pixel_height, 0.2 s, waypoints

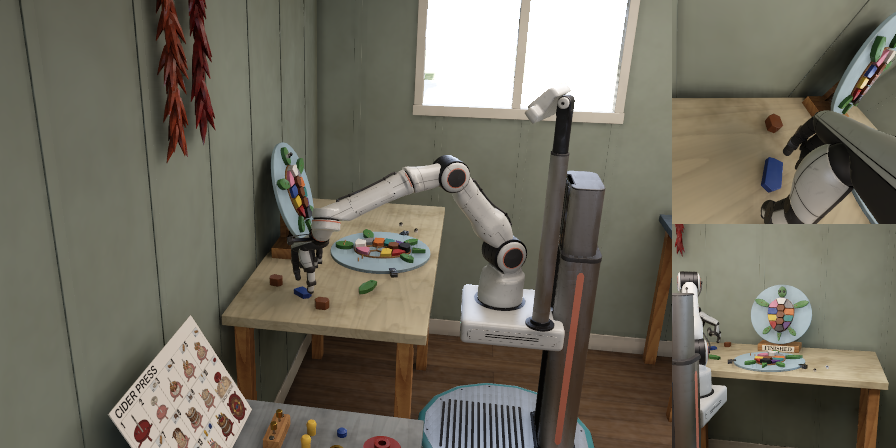R -100 976 2083, 0 100 0, -42 0 91, 55, tips 21 14 176, 21 119 178, 9 62 105, -14 57 94, -31 55 84. Base. Camera 1032, 0 35 94, 100 -1 0

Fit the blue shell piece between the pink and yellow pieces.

R303281054500500500494t500505500i500496500m500500499r500500500l500500500 B500500500
